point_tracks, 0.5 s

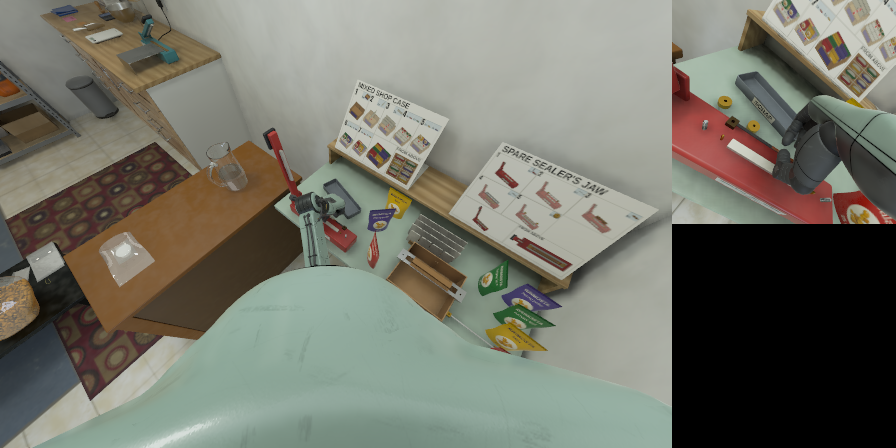R -24 -36 976, 0 51 86, 65 -65 39, 1, tips 22 41 128, 24 69 131, 8 52 89, -13 48 79. Camera 1645, 0 -51 -86
0: (328.9, 198.0, 0.873)
1: (327.9, 216.3, 0.972)
2: (331.1, 213.2, 0.980)
3: (0.022, 0.041, 0.128)
4: (0.024, 0.069, 0.131)
5: (0.008, 0.052, 0.089)
6: (-0.013, 0.048, 0.079)

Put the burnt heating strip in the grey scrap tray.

0: (328.8, 198.9, 0.879)
1: (328.0, 217.0, 0.978)
2: (331.0, 214.1, 0.985)
3: (0.022, 0.043, 0.128)
4: (0.024, 0.070, 0.131)
5: (0.008, 0.052, 0.090)
